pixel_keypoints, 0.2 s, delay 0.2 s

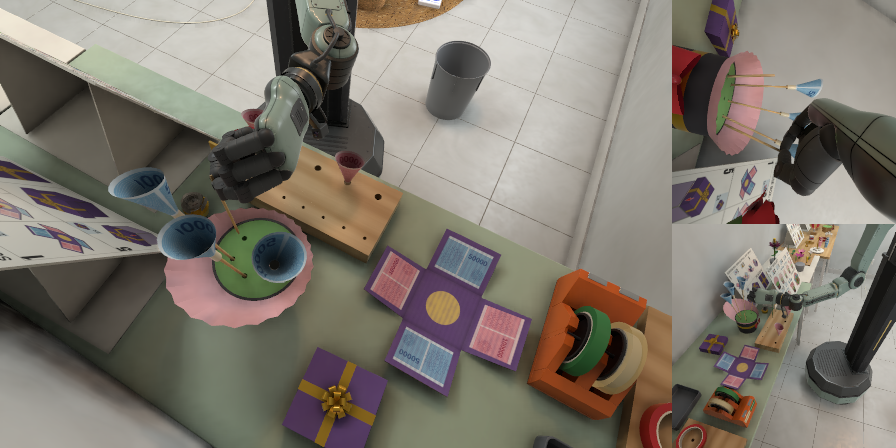R -163 -53 482, -89 46 -4, 35 63 -70, 0, tips 22 46 128, 26 63 130, 8 53 78, -13 51 69. Camera 1369, 4 -46 -89

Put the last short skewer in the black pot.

R456375502374434509376446509t500502499i500497498m500500500r500499501
